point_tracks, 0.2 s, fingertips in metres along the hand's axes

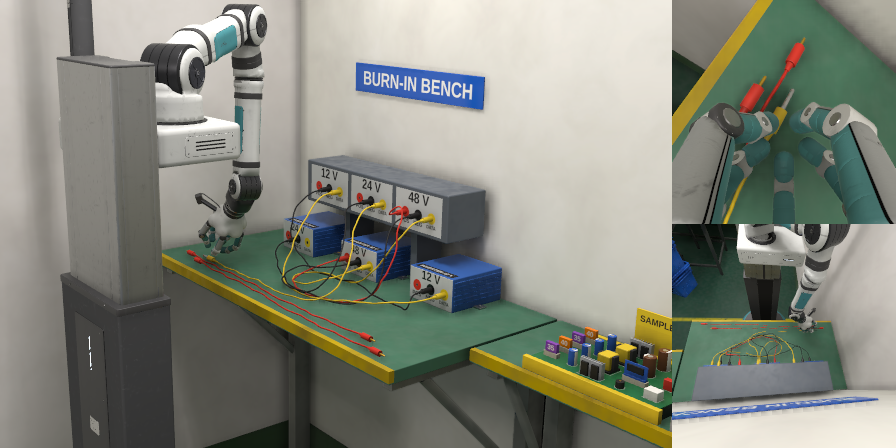R -331 57 2520, -39 61 69, 90 11 42, 26, tips 0 -21 147, 21 -7 147, 12 17 147, -12 17 146, -20 -6 147. Base. Camera 752, 1 -97 -25
0: (228.8, 216.8, 2.438)
1: (207.4, 242.7, 2.511)
2: (223.1, 244.3, 2.530)
3 thumb: (0.000, -0.021, 0.147)
4 index: (0.021, -0.007, 0.147)
5 middle: (0.012, 0.017, 0.147)
6 ring: (-0.012, 0.017, 0.146)
7 little: (-0.020, -0.006, 0.147)
base: (0.000, 0.000, 0.000)

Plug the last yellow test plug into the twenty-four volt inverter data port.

0: (227.3, 223.1, 2.452)
1: (206.0, 248.6, 2.526)
2: (221.9, 250.2, 2.545)
